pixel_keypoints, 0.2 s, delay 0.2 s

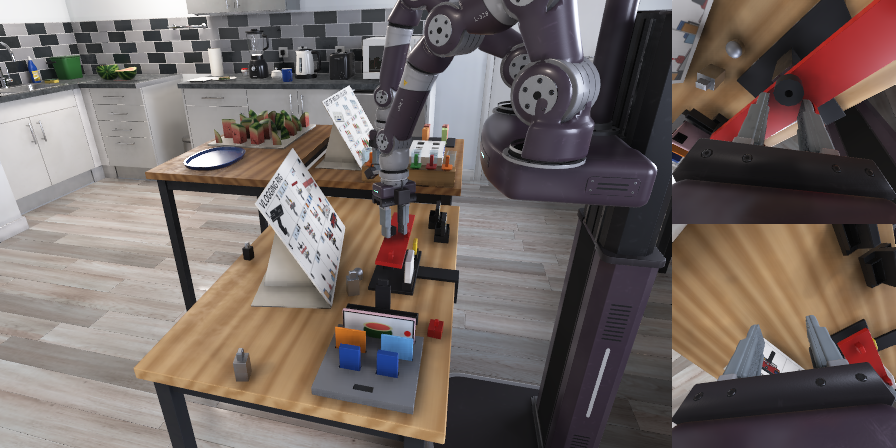R 153 -163 1312, 3 90 43, 77 25 -58, 52. L 145 15 1066, 5 94 34, 91 -18 36, 37. Base. Camera 607, -3 -90 -43

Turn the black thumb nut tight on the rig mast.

R549361501539416500559422501 L559439503566508495547508515 B500500500
